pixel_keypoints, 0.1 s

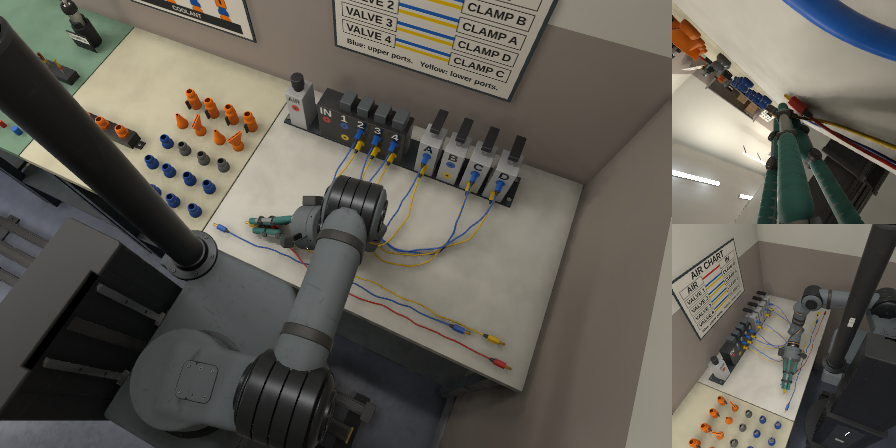R -190 1 1056, -84 -5 53, 45 48 75, 15. Base. Camera 979, -5 -41 -91

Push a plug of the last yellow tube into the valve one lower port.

R460498469420485480425491469
